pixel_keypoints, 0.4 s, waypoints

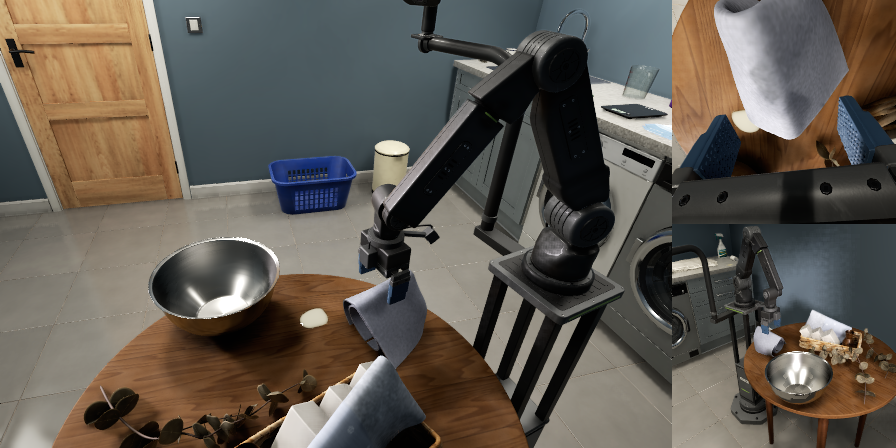R 93 116 827, -2 84 54, 48 48 -73, 94. Camera 688, 2 -85 -53

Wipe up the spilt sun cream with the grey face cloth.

R549515503529564503561612503
